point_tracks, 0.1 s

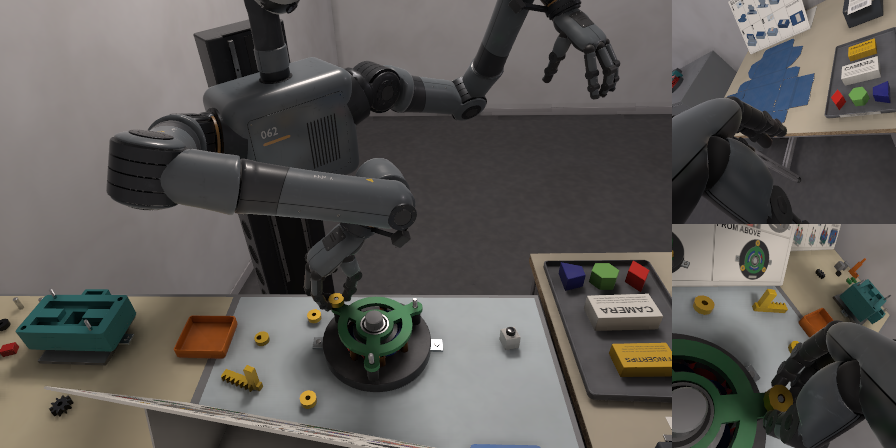R 1 129 827, 13 79 59, -95 27 -15, 17, tips 18 30 123, 25 67 125, 6 61 123, -14 42 57. L 480 -285 948, 12 80 59, -52 -45 73, 96, tips 17 13 122, 29 -106 123, 6 -107 125, -18 -107 121. Base. Camera 663, -12 -80 -58
0: (326.1, 244.1, 0.756)
1: (345.5, 293.1, 0.830)
2: (325.7, 299.2, 0.824)
3: (0.018, 0.030, 0.123)
4: (0.025, 0.067, 0.125)
5: (0.006, 0.061, 0.123)
6: (-0.014, 0.042, 0.057)
10: (583.1, 20.0, 0.877)
11: (547.4, 76.1, 0.990)
12: (598.0, 89.6, 0.905)
13: (0.017, 0.013, 0.122)
14: (0.029, -0.106, 0.123)
15: (0.006, -0.107, 0.125)
16: (-0.018, -0.107, 0.121)
base: (0.000, 0.000, 0.000)

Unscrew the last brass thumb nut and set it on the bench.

0: (325.8, 243.2, 0.758)
1: (339.6, 292.4, 0.833)
2: (330.7, 299.1, 0.823)
3: (0.018, 0.051, 0.116)
4: (0.024, 0.053, 0.121)
5: (0.006, 0.054, 0.121)
6: (-0.013, 0.042, 0.057)
10: (582.6, 19.8, 0.878)
11: (547.1, 75.9, 0.990)
12: (597.7, 89.4, 0.906)
